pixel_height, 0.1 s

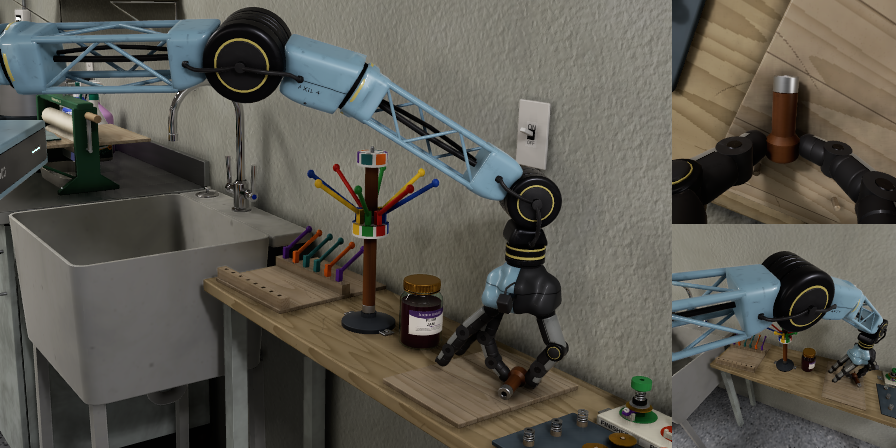R 292 575 1311, 0 100 -1, -86 0 52, 23, tips 0 -25 175, 30 114 165, 0 21 178, -30 112 167. Camera 612, 0 25 97, 100 -1 0

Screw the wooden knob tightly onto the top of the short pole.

R517369037500500500485t500511496i500492505m500484494r500494503
